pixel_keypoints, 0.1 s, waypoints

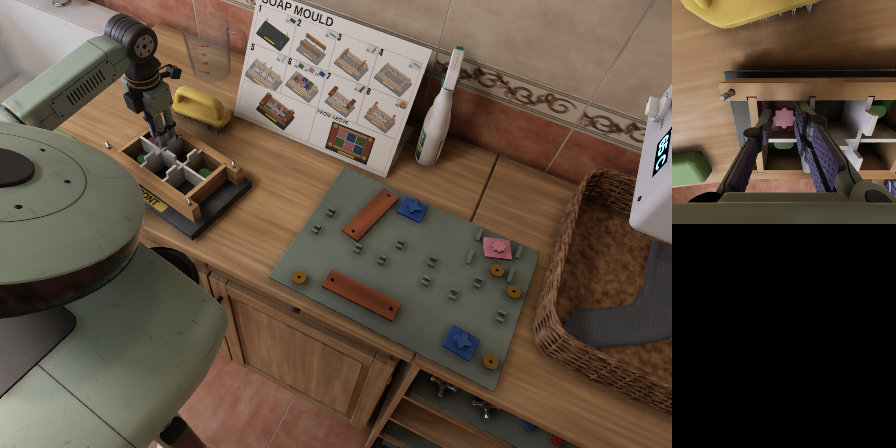R -391 -202 1121, -7 56 83, 80 52 -29, 28. Base. Camera 911, 7 -56 -82

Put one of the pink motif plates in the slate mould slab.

R312305504322363500329369508 B500500500
